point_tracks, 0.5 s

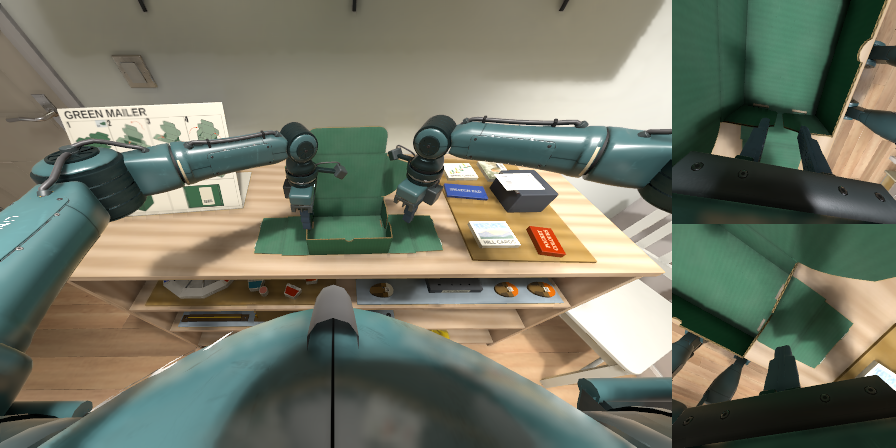R 181 -18 558, 2 65 76, 70 -55 46, 0. L -73 -16 587, 0 68 74, -4 74 -68, 40. Base. Head -1 49. Camera 514, 0 -65 -76
0: (420.6, 176.6, 0.467)
1: (405.2, 217.8, 0.554)
2: (409.6, 213.5, 0.563)
10: (302.2, 179.3, 0.498)
11: (305.6, 225.4, 0.567)
12: (308.5, 208.9, 0.607)
base: (0.000, 0.000, 0.000)
head: (-0.009, 0.864)

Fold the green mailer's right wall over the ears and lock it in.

0: (440.3, 184.2, 0.497)
1: (421.9, 221.4, 0.585)
2: (428.1, 218.9, 0.591)
10: (302.3, 185.5, 0.509)
11: (305.2, 230.5, 0.576)
12: (308.2, 213.8, 0.618)
